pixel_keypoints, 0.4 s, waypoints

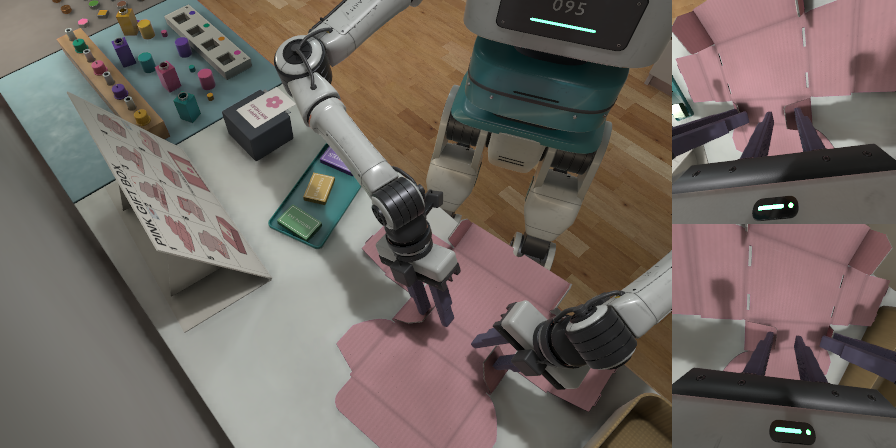R 174 154 913, 33 71 62, 67 29 -68, 40. L 259 213 868, -24 30 93, 71 70 -4, 40. Base. Camera 910, -5 -55 -84

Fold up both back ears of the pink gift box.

R582574522588632515612649518 L689686529659710527634672524 B500500500
